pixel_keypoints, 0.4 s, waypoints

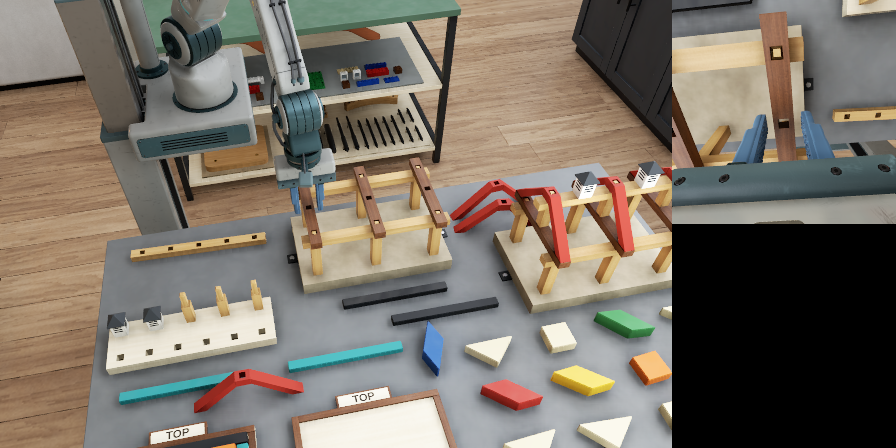R -56 -39 1150, 3 69 72, -98 16 -10, 35. Base. Camera 1816, -4 -69 -73

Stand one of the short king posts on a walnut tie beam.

R454390463472459466447465466 B500500500
